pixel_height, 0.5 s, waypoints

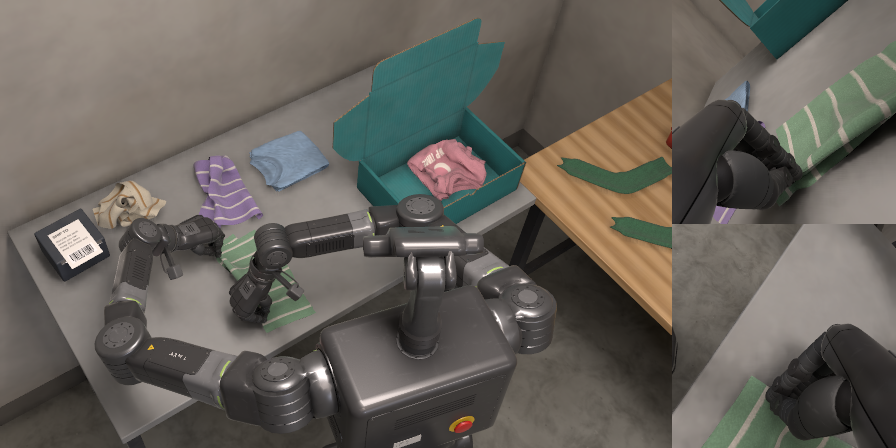R -112 1533 889, 23 96 15, -80 28 -53, 0, tips 14 43 123, 22 47 124, 3 48 125, -13 47 122, -28 49 109. L -226 1532 1059, 26 95 17, -78 31 -54, 0, tips 13 -47 122, 21 -45 124, 3 -50 127, -12 -47 122, -28 -49 109. Base. Camera 1560, 3 80 60, 100 -3 0

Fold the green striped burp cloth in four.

R260314034t508538475i496477486m502485492l500501500 L215247045500500500501t509463474i497522486m503516491r500501500l500500500 B500500500
